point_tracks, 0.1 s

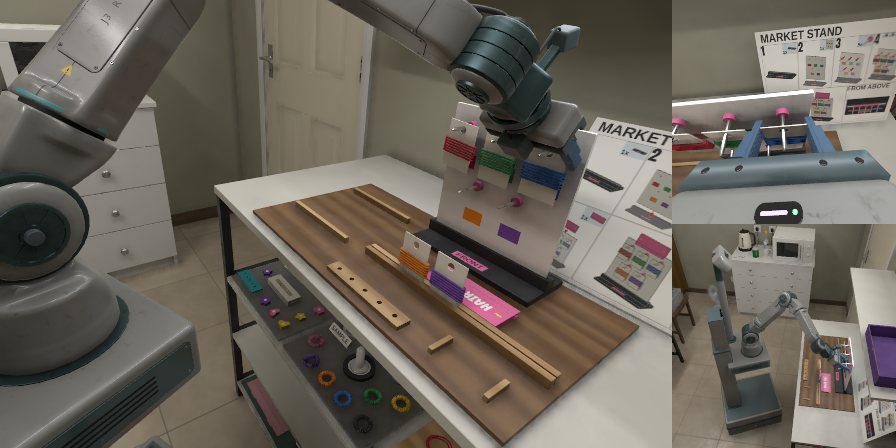R 311 -102 571, 65 31 69, 57 41 -71, 58. Base. Camera 409, 5 -88 -47
0: (522.6, 110.6, 0.488)
1: (524.3, 145.7, 0.599)
2: (575.4, 160.9, 0.543)
base: (0.000, 0.000, 0.000)

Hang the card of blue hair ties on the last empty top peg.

0: (522.8, 111.6, 0.490)
1: (520.2, 145.1, 0.606)
2: (580.6, 163.8, 0.540)
